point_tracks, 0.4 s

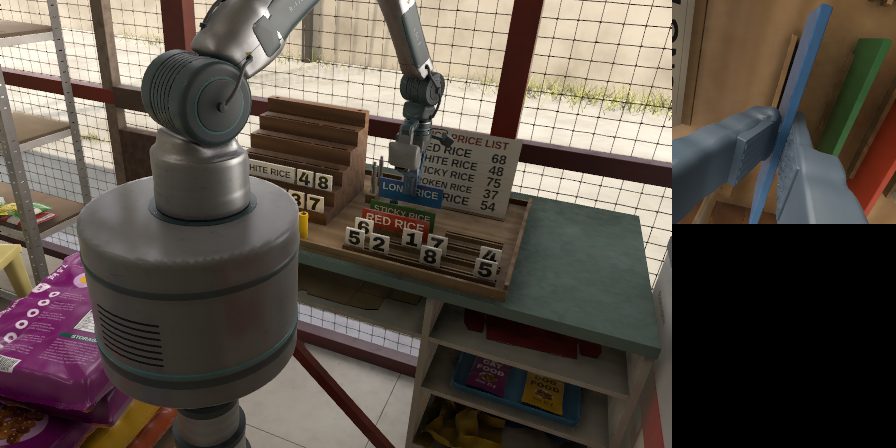R 180 -84 1308, -5 89 46, -40 40 -82, 5. Base. Camera 594, 5 -89 -45
0: (414.7, 141.0, 1.253)
1: (410.5, 186.6, 1.319)
2: (407.6, 190.2, 1.298)
base: (0.000, 0.000, 0.000)

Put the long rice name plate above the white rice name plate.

0: (405.3, 104.6, 1.208)
1: (401.0, 154.0, 1.271)
2: (398.4, 156.6, 1.255)
